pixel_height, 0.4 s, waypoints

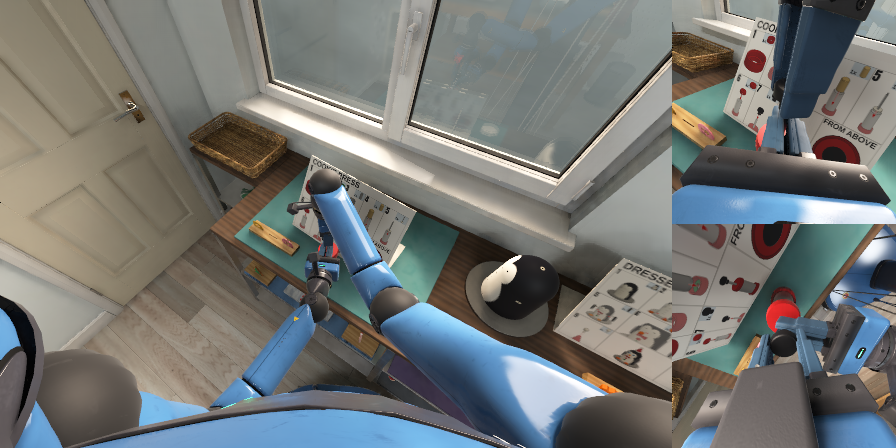R -27 693 452, -1 100 0, 16 0 -99, 34. L -25 736 452, 14 21 97, 99 0 -14, 9. Base. Camera 931, 0 81 58, 100 0 0

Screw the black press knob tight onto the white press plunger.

R326236238499500500514 L327243196500500500491 B500500500
